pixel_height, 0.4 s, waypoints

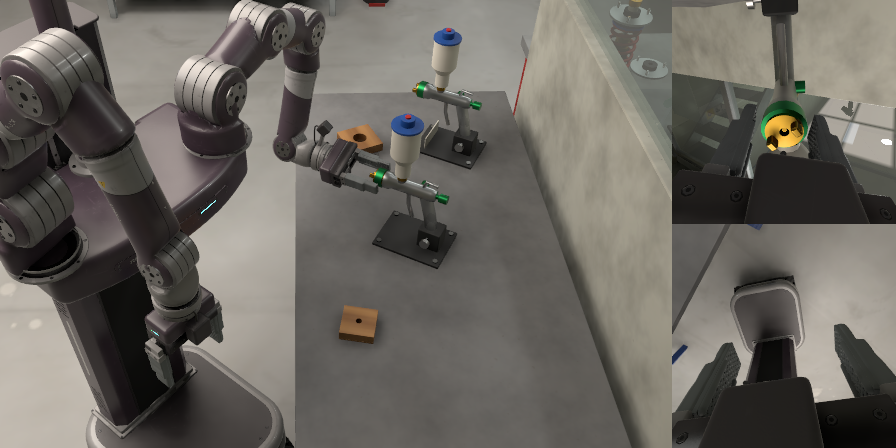R -217 935 644, 0 100 0, -62 0 -78, 94. L 103 1028 1173, 88 1 -47, 45 -25 85, 52. Base. Camera 1179, 1 71 71, 100 -1 0

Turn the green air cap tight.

R190353244 L378176151496500501484 B500500500
